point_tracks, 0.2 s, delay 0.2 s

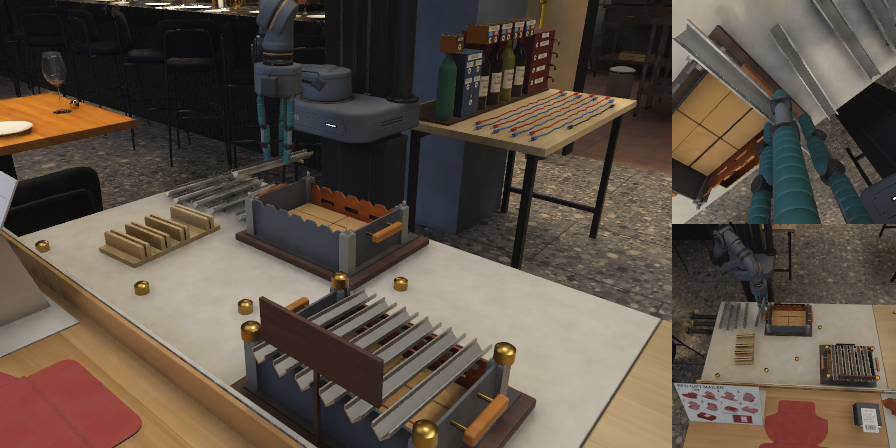R -128 -155 1270, -3 92 39, -75 -28 60, 36. Base. Camera 544, 0 -91 -41
0: (277.4, 100.2, 1.223)
1: (286.6, 156.6, 1.253)
2: (269.4, 151.4, 1.287)
base: (0.000, 0.000, 0.000)

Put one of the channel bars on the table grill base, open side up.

0: (296.3, 110.1, 1.183)
1: (303.4, 167.8, 1.214)
2: (287.9, 163.1, 1.242)
